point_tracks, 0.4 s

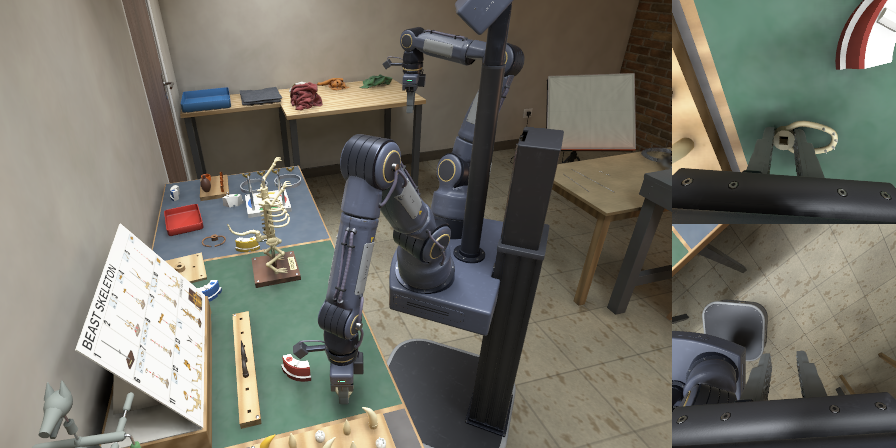R 259 -403 1549, 4 86 52, 28 -51 82, 28. L 18 378 998, 4 86 51, 4 -51 86, 22. Base. Camera 849, -5 -86 -51
0: (411.2, 71.4, 1.487)
1: (408.5, 109.0, 1.529)
2: (410.5, 105.0, 1.569)
10: (340.9, 353.9, 0.937)
11: (343.1, 384.3, 1.016)
12: (342.7, 399.9, 0.980)
base: (0.000, 0.000, 0.000)

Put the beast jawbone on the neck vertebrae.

0: (411.1, 71.4, 1.487)
1: (408.4, 109.0, 1.529)
2: (410.4, 105.0, 1.568)
10: (338.6, 330.2, 0.907)
11: (341.0, 367.2, 0.976)
12: (340.6, 374.7, 0.959)
